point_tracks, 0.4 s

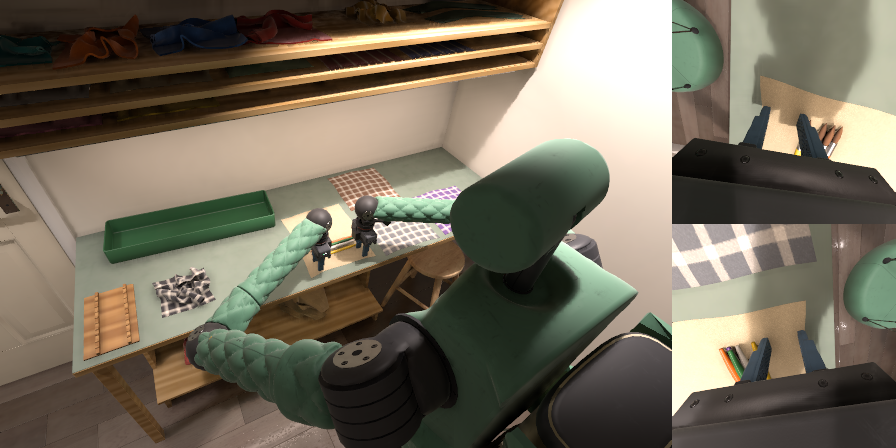R 100 98 1413, -4 74 67, 44 62 -65, 38. L -66 145 1352, -5 74 67, -44 -62 65, 38. Base. Camera 1045, 4 -74 -68
0: (363.7, 225.6, 1.332)
1: (357.2, 243.5, 1.432)
2: (364.5, 253.4, 1.394)
10: (317.6, 239.1, 1.272)
11: (313.9, 256.8, 1.371)
12: (320.3, 267.6, 1.333)
base: (0.000, 0.000, 0.000)

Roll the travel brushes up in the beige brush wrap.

0: (363.4, 227.3, 1.338)
1: (356.9, 244.9, 1.438)
2: (364.2, 254.8, 1.400)
10: (317.7, 241.2, 1.277)
11: (314.1, 258.6, 1.377)
12: (320.4, 269.4, 1.339)
